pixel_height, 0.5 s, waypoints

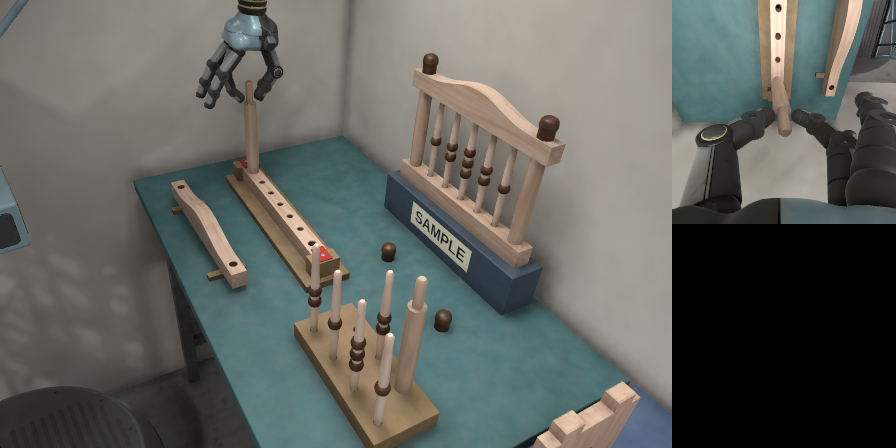R -174 494 1173, -8 100 -4, -88 -9 -47, 22, tips 0 -25 174, 30 100 174, 0 20 177, -30 100 174. Base. Camera 758, 3 59 81, 100 -4 0

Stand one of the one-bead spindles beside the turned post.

R252079311500503500516t500493502i500524484m500509501r500524484 B500500500
